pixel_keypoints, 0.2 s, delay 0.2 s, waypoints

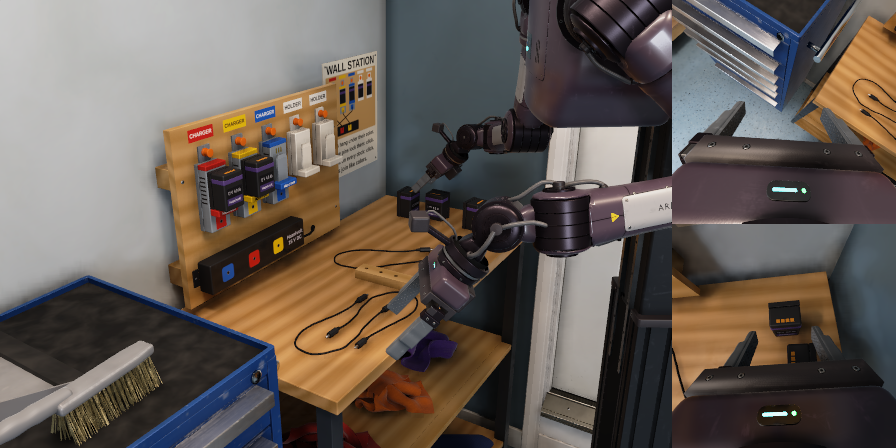R 250 -115 1901, -53 55 65, 58 -32 75, 78. L 87 145 955, -62 70 35, 9 -39 92, 110. Base. Camera 719, -3 -93 -37

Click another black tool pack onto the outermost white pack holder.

R607406509573452508590438508 L617566499561616499559688499 B500500500
